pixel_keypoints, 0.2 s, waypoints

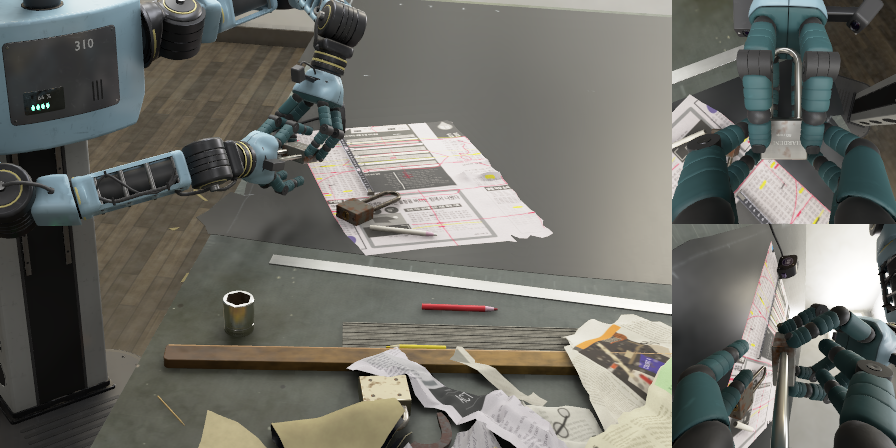R -72 -121 1909, 57 -12 81, 17 -95 -27, 72, tips 19 -44 131, 19 44 131, -19 44 131, -19 -44 131. L -59 -132 1921, -31 95 5, -81 -29 51, 43, tips 18 29 130, 19 -30 131, -19 -30 131, -19 30 131. Camera 889, 2 -88 -47

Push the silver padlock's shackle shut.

R404401491445434492454351491t500500500i500501500m500501500r500499500 L486284500454379497475389501t500474491i500539482m500539482r500461483
